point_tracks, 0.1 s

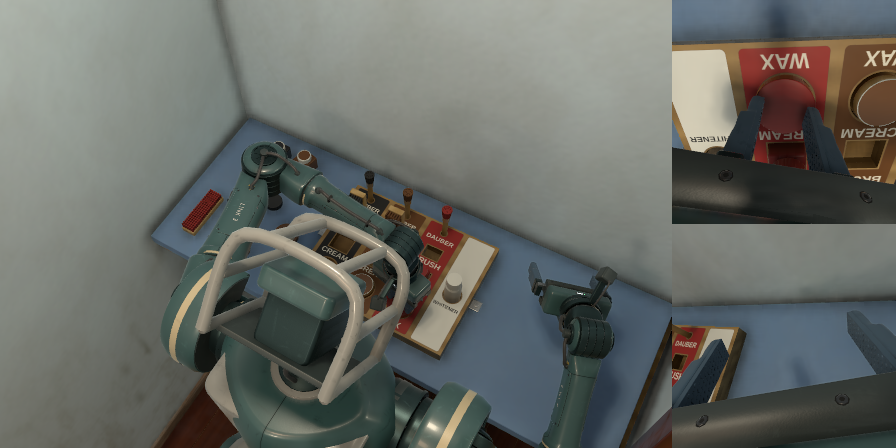R 435 100 1372, 8 -42 90, 98 22 1, 110. L 131 153 1447, 7 53 85, -69 -59 42, 37. Base. Camera 1369, -7 -53 -84
0: (576.7, 308.5, 1.264)
1: (529.7, 268.0, 1.371)
2: (595.9, 282.7, 1.373)
10: (400.4, 270.7, 1.345)
11: (389.7, 290.0, 1.459)
12: (410.3, 307.8, 1.435)
base: (0.000, 0.000, 0.000)

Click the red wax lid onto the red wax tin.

10: (400.0, 271.2, 1.348)
11: (389.3, 290.4, 1.462)
12: (409.8, 308.3, 1.438)
